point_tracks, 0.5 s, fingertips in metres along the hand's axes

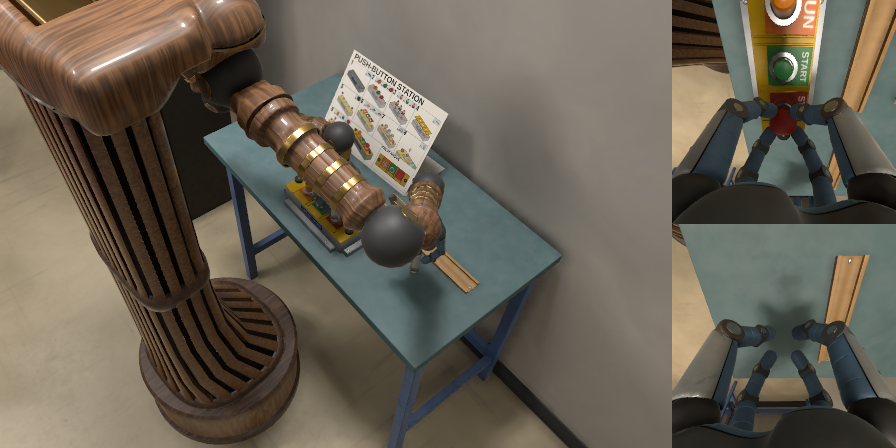R 215 92 1643, -1 62 78, 99 11 -8, 39, tips 0 -30 179, 29 0 179, 0 29 179, -29 0 179. L 5 -45 1758, -1 63 78, 13 -77 62, 35, tips 0 25 178, 26 0 179, 0 -29 178, -28 0 178. Base. Camera 1458, 1 -62 -78
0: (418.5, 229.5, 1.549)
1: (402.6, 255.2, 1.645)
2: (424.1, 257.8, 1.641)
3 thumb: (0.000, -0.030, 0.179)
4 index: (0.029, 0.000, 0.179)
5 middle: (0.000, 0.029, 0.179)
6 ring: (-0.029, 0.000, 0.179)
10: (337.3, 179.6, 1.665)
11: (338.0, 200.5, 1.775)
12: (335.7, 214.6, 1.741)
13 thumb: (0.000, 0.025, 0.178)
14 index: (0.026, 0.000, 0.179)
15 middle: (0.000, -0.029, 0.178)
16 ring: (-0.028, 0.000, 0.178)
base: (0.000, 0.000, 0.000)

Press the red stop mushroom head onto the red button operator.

0: (418.5, 229.5, 1.549)
1: (402.5, 255.2, 1.646)
2: (424.2, 257.8, 1.641)
4 index: (0.030, 0.000, 0.178)
10: (336.6, 183.8, 1.678)
11: (337.0, 205.9, 1.785)
12: (335.3, 216.3, 1.760)
13 thumb: (0.000, 0.012, 0.172)
14 index: (0.007, 0.000, 0.168)
15 middle: (0.001, -0.010, 0.169)
16 ring: (-0.008, 0.000, 0.168)
